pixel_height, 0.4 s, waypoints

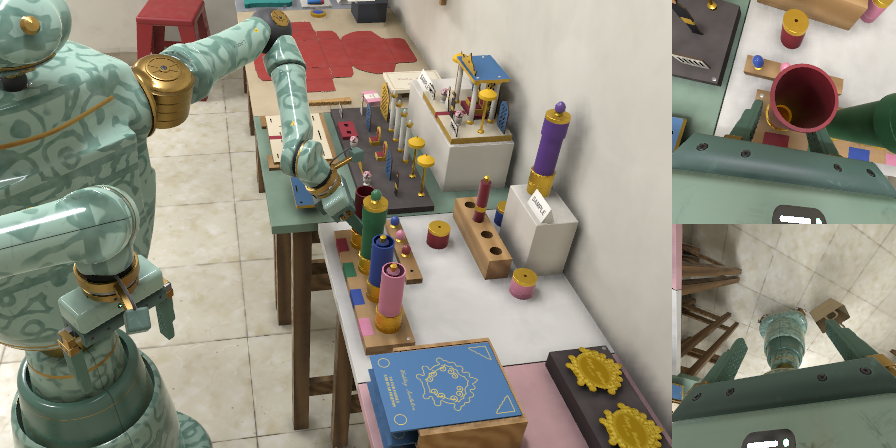R -239 657 566, 0 100 0, -67 0 -74, 110. L 84 861 1115, 60 80 10, 17 -1 -98, 58. Base. Camera 941, 2 61 79, 100 -4 0

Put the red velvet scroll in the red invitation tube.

R126353284 L367176190498500513492 B500500500
